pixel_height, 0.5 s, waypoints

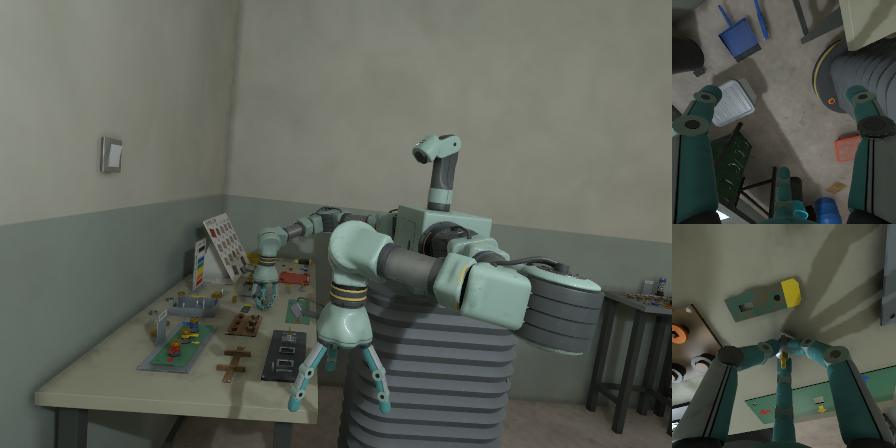R -214 467 1318, 0 100 0, 71 -1 71, 11, tips 0 -13 146, 12 7 145, -12 7 146. L 40 338 586, 0 100 0, -14 0 99, 142, tips 0 82 147, 71 -41 147, -71 -41 147. Base. Camera 488, 1 11 99, 99 -11 0

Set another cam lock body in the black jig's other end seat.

R265286090499500500502t500522486i474485480m528483478 L336388150500501500500 B500501500
